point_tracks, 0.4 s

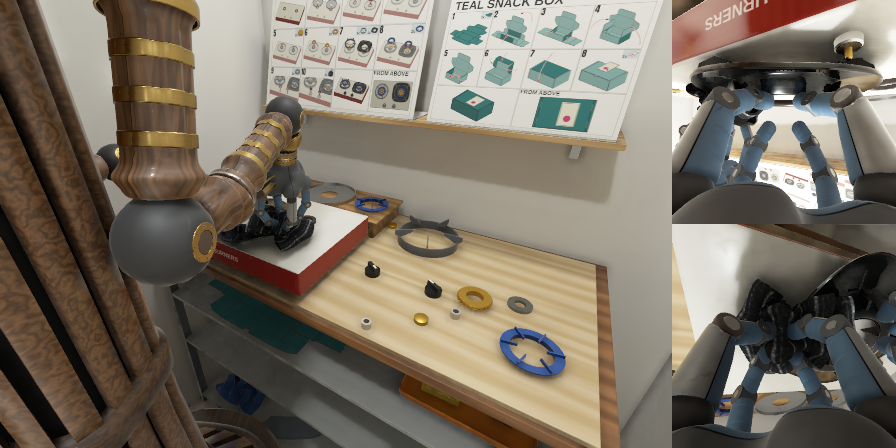R -139 -7 888, -11 78 61, -43 -59 68, 16, tips 0 -21 176, 18 -2 175, -3 15 174, -21 -4 177. L -287 -39 923, 67 33 66, -74 33 59, 39, tips 0 29 178, 30 -1 179, 0 -30 179, -29 0 179. Base. Camera 1362, -1 -88 -47
0: (282.6, 181.1, 0.814)
1: (284.3, 224.4, 0.875)
2: (279.8, 216.3, 0.900)
3: (0.000, -0.021, 0.176)
4: (0.018, -0.002, 0.175)
5: (-0.003, 0.015, 0.174)
6: (-0.021, -0.004, 0.177)
10: (187.9, 191.3, 0.844)
11: (224.1, 212.5, 0.940)
12: (236.2, 204.8, 0.905)
13: (0.000, 0.029, 0.178)
14: (0.030, -0.001, 0.179)
15: (0.000, -0.030, 0.179)
16: (-0.029, 0.000, 0.179)
base: (0.000, 0.000, 0.000)

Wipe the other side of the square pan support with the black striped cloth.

0: (282.9, 181.7, 0.819)
1: (284.0, 223.1, 0.885)
2: (281.3, 218.3, 0.899)
3: (0.000, 0.011, 0.153)
4: (-0.025, 0.000, 0.137)
5: (0.000, -0.027, 0.136)
6: (0.026, 0.000, 0.136)
10: (188.4, 193.4, 0.847)
11: (223.3, 215.2, 0.946)
12: (237.5, 206.3, 0.905)
13: (0.000, 0.040, 0.182)
14: (0.039, 0.004, 0.182)
15: (0.000, -0.029, 0.179)
16: (-0.030, 0.000, 0.179)
